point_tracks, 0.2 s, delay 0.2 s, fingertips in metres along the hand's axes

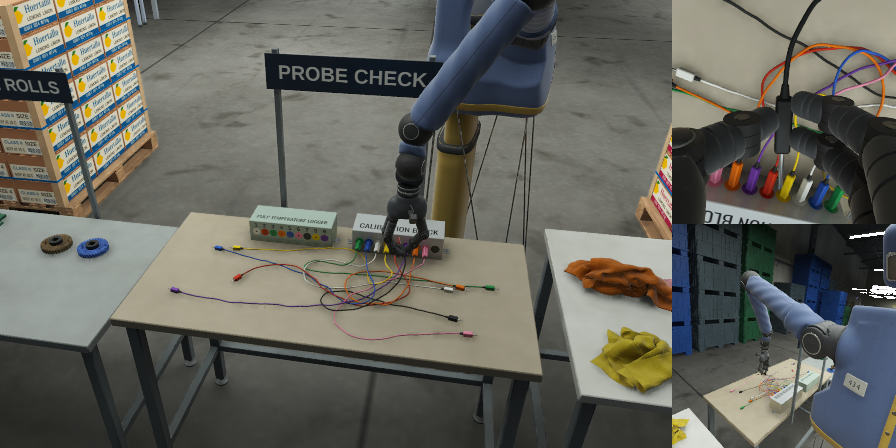R 193 67 1665, -1 84 53, -100 2 -5, 7, tips 0 -15 175, 15 14 177, -15 15 177. Base. Camera 1123, 0 -84 -54
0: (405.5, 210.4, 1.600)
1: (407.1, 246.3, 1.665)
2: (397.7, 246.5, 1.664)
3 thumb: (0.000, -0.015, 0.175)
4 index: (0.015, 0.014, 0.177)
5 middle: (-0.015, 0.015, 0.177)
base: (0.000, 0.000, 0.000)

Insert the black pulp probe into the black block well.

0: (405.4, 210.6, 1.600)
1: (405.9, 246.5, 1.665)
2: (398.9, 246.6, 1.664)
3 thumb: (0.000, 0.014, 0.160)
4 index: (0.015, -0.010, 0.166)
5 middle: (-0.015, -0.009, 0.166)
base: (0.024, -0.003, -0.015)
